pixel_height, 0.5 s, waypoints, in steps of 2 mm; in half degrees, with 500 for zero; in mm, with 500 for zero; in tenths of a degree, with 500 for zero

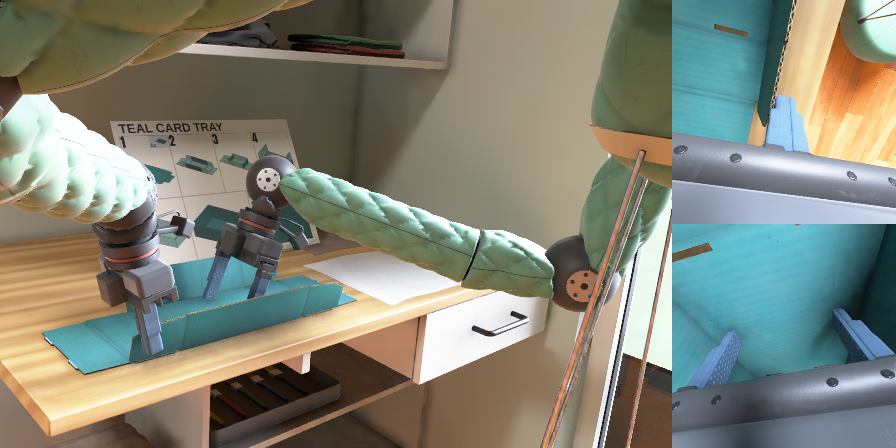R -145 404 1002, -28 93 -25, 67 0 -74, 99. L -212 382 791, 15 98 14, 67 0 -74, 0. Base. Camera 1221, 2 25 97, 100 -7 0

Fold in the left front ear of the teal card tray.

R228304407500500500501 L139331420 B500500500
